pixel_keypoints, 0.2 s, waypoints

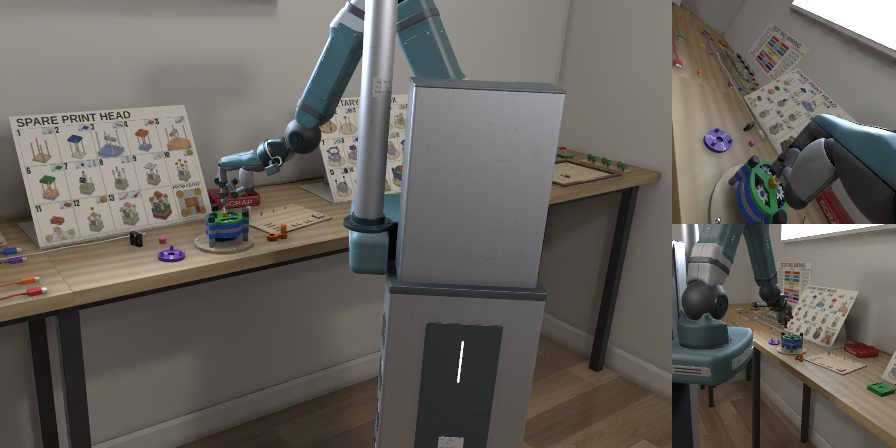R -244 -55 1470, -35 84 41, -87 -45 19, 0, tips 21 44 80, 18 46 124, 6 43 74. Base. Camera 558, 4 -94 -33

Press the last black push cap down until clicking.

R421389515409463516402457516t500500500i500501501m500500500 B500500500
